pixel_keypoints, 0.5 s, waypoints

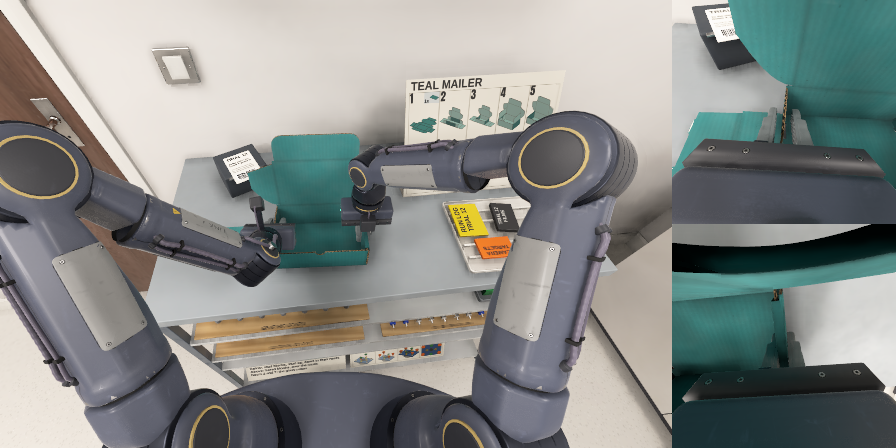R 67 30 749, 0 61 79, 100 -4 3, 9. L -146 -3 749, -1 -31 95, 100 -2 1, 20. Base. Head 0 52. Camera 1494, 0 -61 -79

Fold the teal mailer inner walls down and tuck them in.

R530469503522517503530516502 L425511407444499430426500428 B500500500 E499500
